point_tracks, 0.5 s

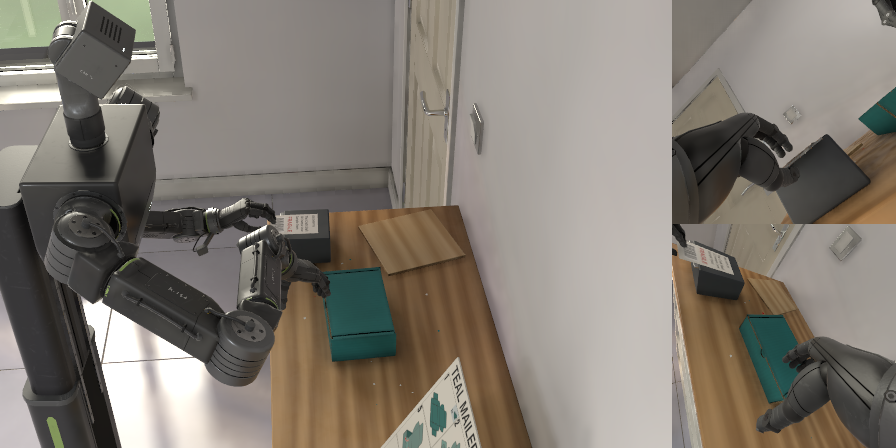R -73 149 1865, -2 82 58, 79 -33 51, 74, tips 12 -4 104, 18 82 105, 3 83 105, -10 83 102, -24 83 89. L -161 1 2186, 90 33 29, -44 72 53, 20, tips 13 -24 104, 19 -56 105, 5 -56 105, -8 -34 55, -18 -33 49. Base. Camera 1397, -2 -80 -60
0: (299.4, 248.9, 1.796)
1: (280.3, 304.6, 1.841)
2: (317.8, 287.4, 1.889)
3: (0.012, -0.004, 0.104)
4: (0.018, 0.082, 0.105)
5: (0.003, 0.083, 0.105)
6: (-0.010, 0.083, 0.102)
7: (-0.024, 0.083, 0.089)
10: (220.8, 206.7, 2.151)
11: (264.4, 229.6, 2.197)
12: (271.1, 217.5, 2.176)
13: (0.013, -0.024, 0.104)
14: (0.019, -0.056, 0.105)
15: (0.005, -0.056, 0.105)
16: (-0.008, -0.034, 0.055)
17: (-0.018, -0.033, 0.049)
base: (0.000, 0.000, 0.000)

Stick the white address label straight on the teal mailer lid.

0: (299.4, 248.8, 1.795)
1: (280.3, 304.6, 1.841)
2: (317.8, 287.3, 1.889)
3: (0.013, -0.003, 0.104)
5: (0.003, 0.082, 0.105)
6: (-0.010, 0.082, 0.102)
7: (-0.023, 0.084, 0.088)
10: (227.1, 207.3, 2.152)
11: (270.1, 230.8, 2.199)
12: (277.5, 217.5, 2.176)
13: (0.013, -0.021, 0.105)
14: (0.020, -0.058, 0.105)
15: (0.005, -0.058, 0.105)
16: (-0.008, -0.035, 0.056)
17: (-0.018, -0.032, 0.049)
